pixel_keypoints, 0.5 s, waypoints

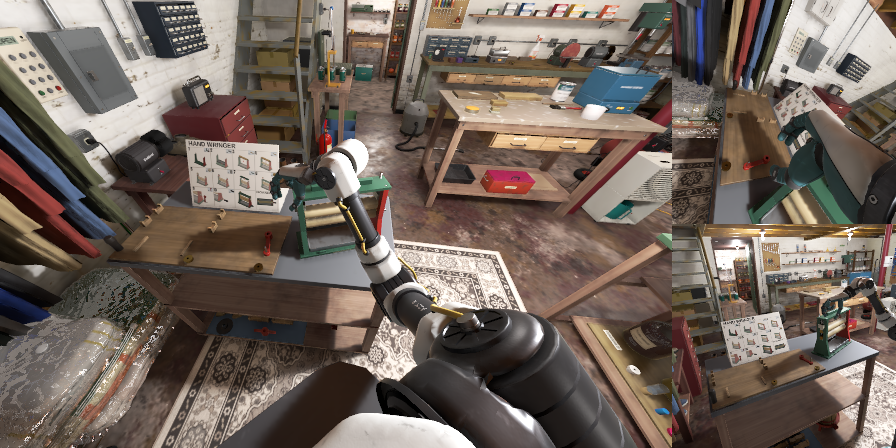R -137 -63 603, -38 67 64, -75 -62 20, 39, tips 15 20 124, 24 74 125, 7 74 125, -10 40 66, -21 39 60. Base. Head -35 43. Camera 674, 2 -70 -71

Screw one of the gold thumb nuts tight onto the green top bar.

R414478604427526611410522588t500500500i500500500m500501500r500500499l500500500 B500500500 E500500
